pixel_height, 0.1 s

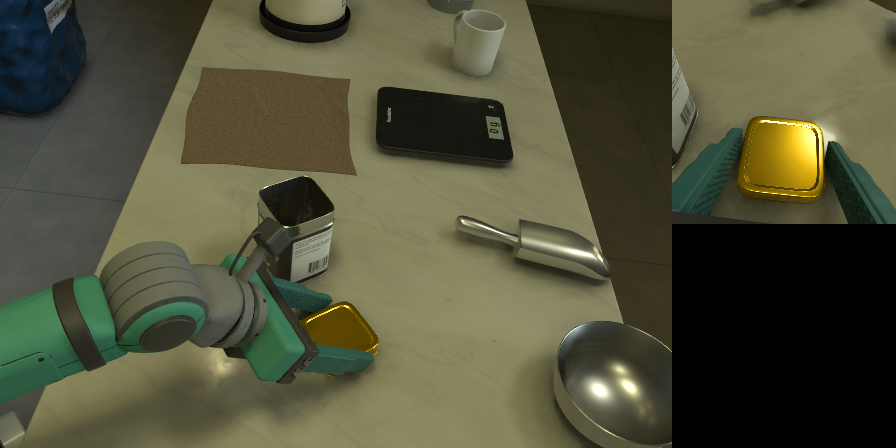R 64 616 432, 63 67 39, 52 0 -85, 81. Camera 636, 7 71 70, 100 -10 0

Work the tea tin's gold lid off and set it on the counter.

R337331019500500500523
